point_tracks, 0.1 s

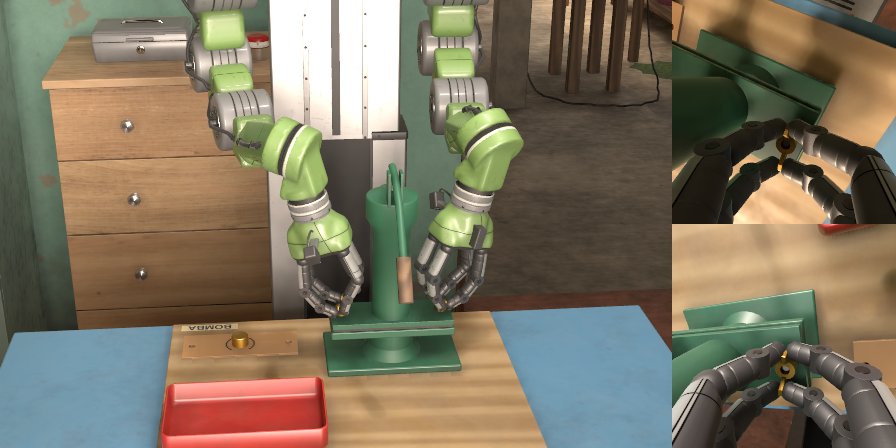R 6 115 1609, 27 87 41, -96 22 17, 0, tips 19 -6 146, 18 10 146, -18 5 145, -18 -10 148. L 159 108 1619, -24 90 37, 88 4 48, 0, tips 18 10 146, 18 -6 146, -18 -9 147, -18 5 144. Base. Camera 864, -1 -91 -40
0: (316.8, 230.4, 1.560)
1: (345.4, 298.8, 1.608)
2: (332.5, 301.6, 1.611)
3: (0.019, -0.006, 0.146)
4: (0.018, 0.010, 0.146)
5: (-0.018, 0.005, 0.145)
6: (-0.018, -0.010, 0.148)
10: (462.7, 222.9, 1.575)
11: (446.0, 294.8, 1.623)
12: (434.9, 294.7, 1.614)
13: (0.018, 0.010, 0.146)
14: (0.018, -0.006, 0.146)
15: (-0.018, -0.009, 0.147)
16: (-0.018, 0.005, 0.144)
base: (0.000, 0.000, 0.000)

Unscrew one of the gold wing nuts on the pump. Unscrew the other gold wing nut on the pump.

0: (315.9, 222.9, 1.556)
1: (345.0, 291.1, 1.605)
2: (332.1, 294.6, 1.606)
3: (0.019, -0.005, 0.146)
4: (0.018, 0.008, 0.145)
5: (-0.018, 0.004, 0.145)
6: (-0.018, -0.008, 0.147)
10: (463.0, 216.8, 1.569)
11: (445.8, 288.2, 1.620)
12: (435.5, 289.0, 1.609)
13: (0.018, 0.009, 0.146)
14: (0.018, -0.004, 0.145)
15: (-0.018, -0.008, 0.146)
16: (-0.018, 0.004, 0.144)
